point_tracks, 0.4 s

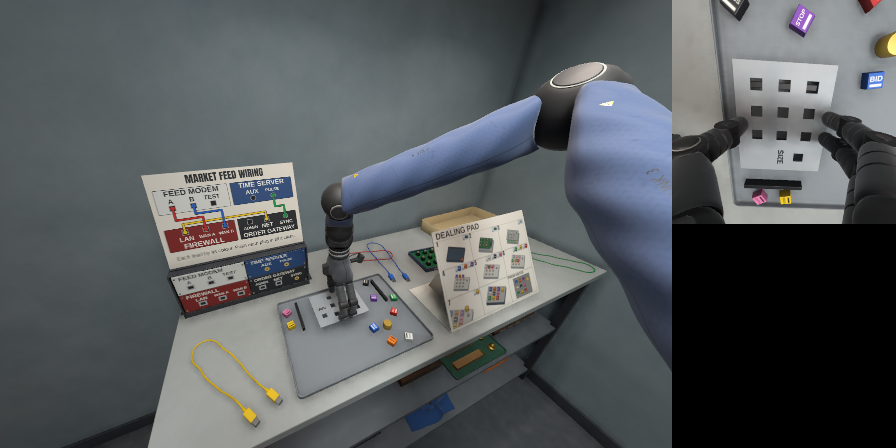R 8 246 727, 0 89 46, 38 42 -82, 96, tips 0 -59 177, 15 59 178, -15 59 178. Base. Camera 595, 0 -89 -46
0: (337.8, 269.3, 0.672)
1: (330.9, 287.0, 0.774)
2: (344.9, 312.1, 0.679)
3: (0.000, -0.059, 0.177)
4: (0.015, 0.059, 0.178)
5: (-0.015, 0.059, 0.178)
base: (0.000, 0.000, 0.000)

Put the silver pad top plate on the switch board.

0: (341.4, 255.4, 0.665)
1: (336.3, 275.8, 0.763)
2: (345.7, 297.5, 0.677)
3: (0.000, -0.049, 0.177)
4: (0.015, 0.052, 0.179)
5: (-0.015, 0.053, 0.179)
